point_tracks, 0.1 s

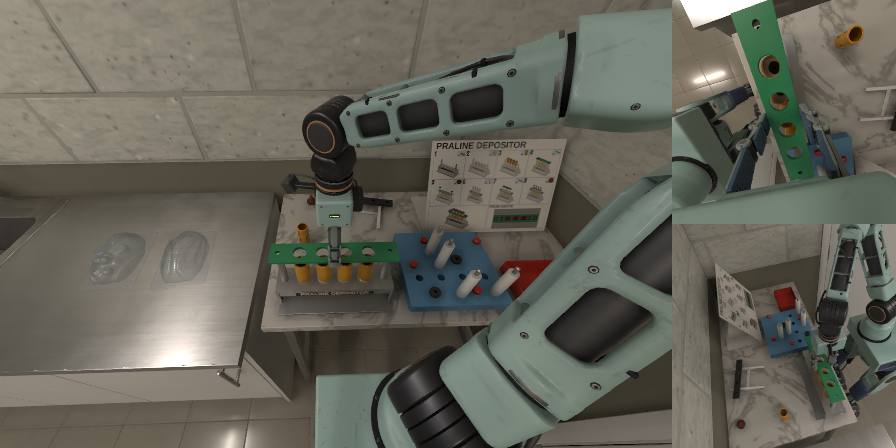R -4 54 549, 0 67 74, -3 -74 67, 51. Base. Camera 647, 0 -68 -74
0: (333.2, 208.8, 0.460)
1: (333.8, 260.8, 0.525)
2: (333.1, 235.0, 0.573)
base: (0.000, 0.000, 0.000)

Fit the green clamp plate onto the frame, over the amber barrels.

0: (333.3, 209.0, 0.462)
1: (334.0, 258.9, 0.530)
2: (333.3, 236.8, 0.572)
